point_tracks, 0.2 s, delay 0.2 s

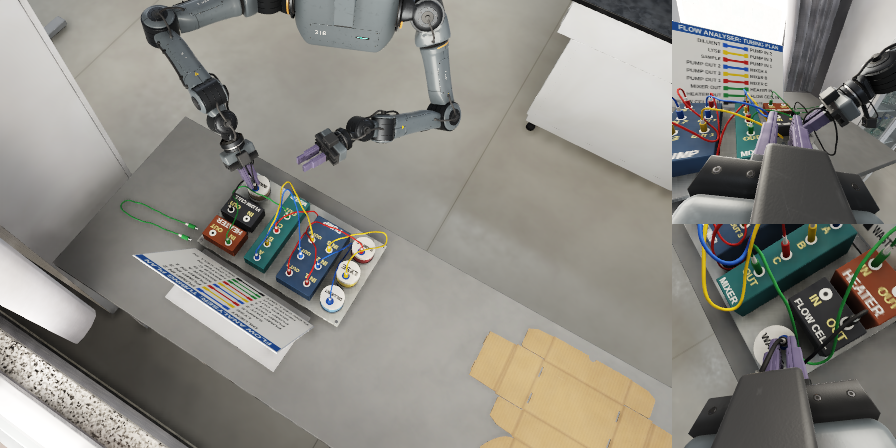R -250 -125 1604, 33 78 54, -80 53 -28, 11. L -93 -176 1541, -80 53 -28, -60 -74 32, 20. Base. Camera 2249, 4 -42 -91
0: (234.5, 147.3, 1.540)
1: (256.1, 178.8, 1.609)
2: (247.3, 184.1, 1.600)
10: (336.0, 141.9, 1.575)
11: (298.7, 157.2, 1.547)
12: (306.7, 167.0, 1.535)
base: (0.000, 0.000, 0.000)

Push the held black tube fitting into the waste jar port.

0: (234.6, 147.2, 1.540)
1: (257.9, 177.7, 1.611)
2: (245.5, 185.2, 1.598)
10: (336.1, 141.8, 1.575)
11: (298.8, 157.2, 1.547)
12: (306.8, 166.9, 1.535)
